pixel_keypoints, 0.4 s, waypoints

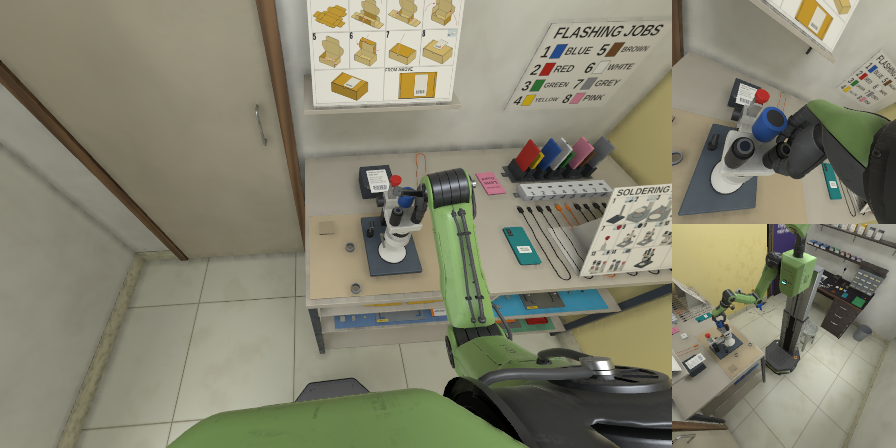R 219 -39 705, 1 56 83, 31 -79 53, 22, tips 14 27 124, 24 64 125, 5 65 125, -10 43 56. Base. Camera 822, 0 -58 -82

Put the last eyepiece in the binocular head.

R594430503580489500583467506t500499500i500502500m500502500r500500500 B500500499
